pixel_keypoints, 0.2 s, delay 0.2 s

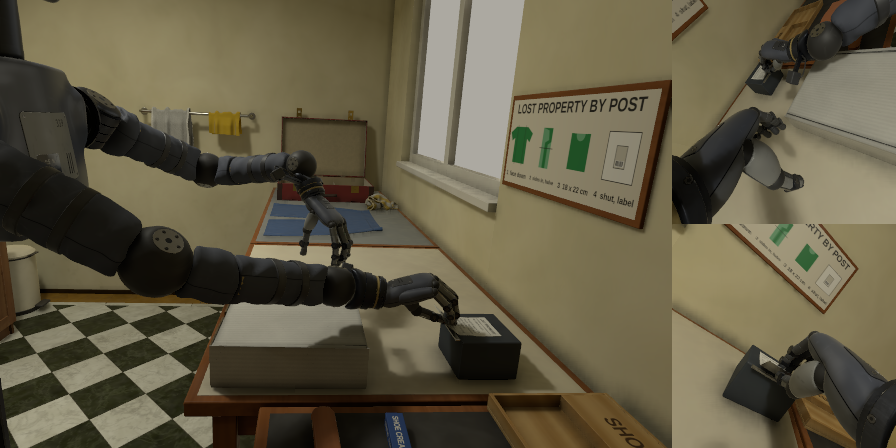R 204 175 819, 67 71 22, 74 -66 -11, 0, tips 16 42 122, 21 53 124, 4 54 124, -12 54 121, -28 53 110. L -38 72 1005, -16 98 14, -81 -21 55, 78, tips 15 0 124, 21 -94 126, 4 -93 125, -12 -94 121, -27 -93 108. Base. Camera 442, 5 -97 -23

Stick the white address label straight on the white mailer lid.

R569564497604635497612625498t501509496i500492496m500496498r500500499l500499500 L491469500466536502501554498t500500500i500500500r500501501l500499499 B500500500
